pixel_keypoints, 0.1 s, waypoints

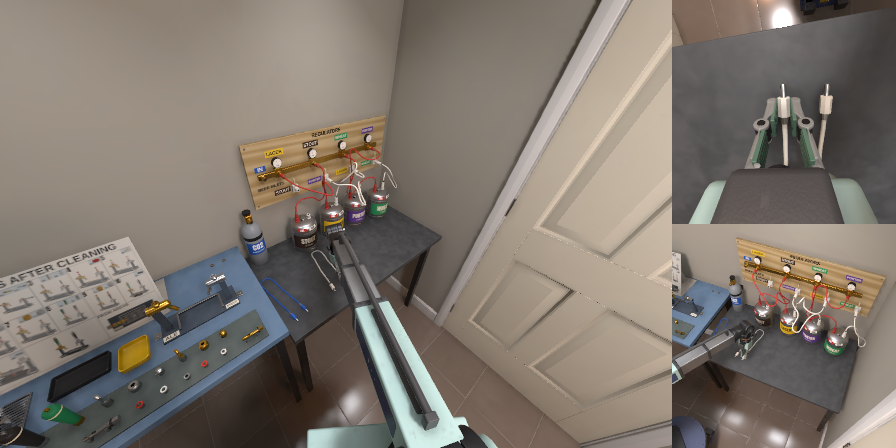R 33 243 1030, 18 92 36, -85 32 -41, 14. Head -4 38. Camera 865, 0 -79 -62

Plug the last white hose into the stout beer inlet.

R502537489507571485504574491 E499500
